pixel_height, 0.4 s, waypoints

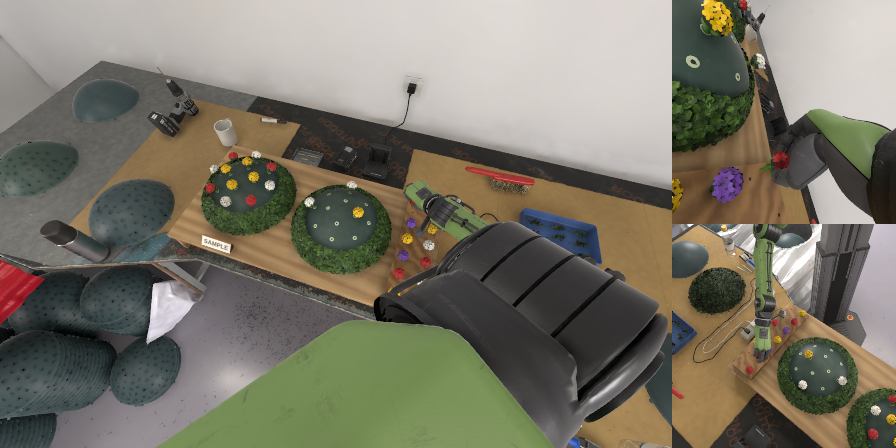R 262 744 518, 23 90 37, -52 -21 83, 23, tips 15 28 125, 24 65 125, 6 67 125, -10 40 64. Head -33 60. Camera 940, 0 87 50, 100 0 0

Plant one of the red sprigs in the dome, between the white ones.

R376176271491506483496t500503500i500498500m500499500r500500500 E501500
